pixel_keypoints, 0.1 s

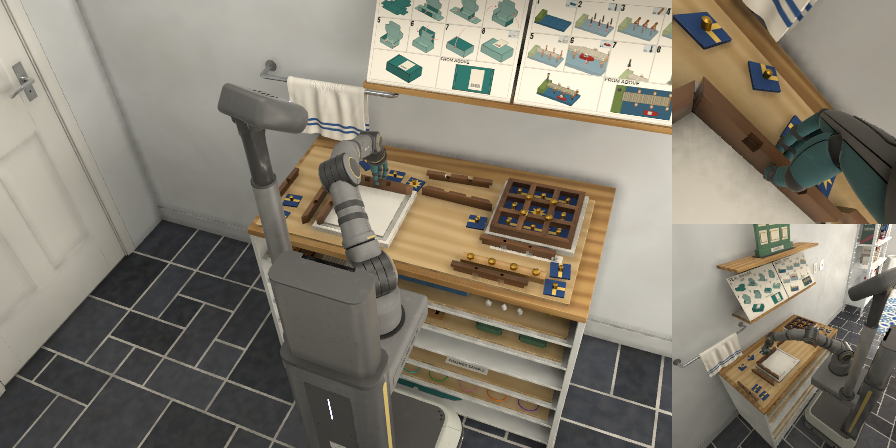R 137 -140 2018, 2 83 56, 44 -51 74, 13, tips 12 24 105, 18 50 106, 3 51 105. Base. Camera 1341, -11 -72 -68

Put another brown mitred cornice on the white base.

R540389495540438503542433497t501503499i500497499m500499500 B500500500
